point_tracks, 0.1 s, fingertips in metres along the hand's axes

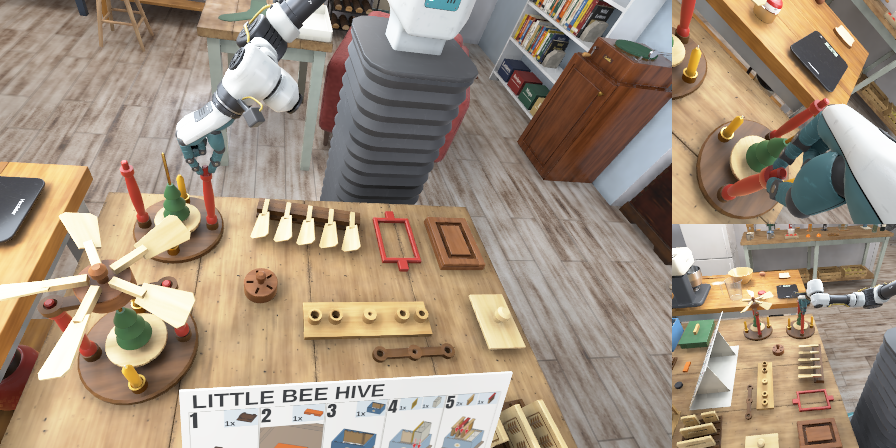R -270 -113 735, -17 66 73, -93 15 -34, 2, tips 15 33 124, 16 54 126, 7 45 63, -10 43 56, -22 42 51. Base. Camera 714, 17 -65 -74
0: (195.6, 115.5, 0.647)
1: (208.1, 166.7, 0.739)
2: (196.7, 167.7, 0.731)
3 thumb: (0.015, 0.033, 0.124)
4 index: (0.016, 0.054, 0.126)
5 middle: (0.007, 0.045, 0.063)
6 ring: (-0.010, 0.043, 0.056)
7 little: (-0.022, 0.042, 0.051)
base: (0.000, 0.000, 0.000)

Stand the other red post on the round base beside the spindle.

0: (195.9, 116.1, 0.648)
1: (208.2, 167.0, 0.740)
2: (197.8, 168.0, 0.733)
3 thumb: (0.016, 0.045, 0.120)
4 index: (0.018, 0.043, 0.122)
6 ring: (-0.010, 0.044, 0.055)
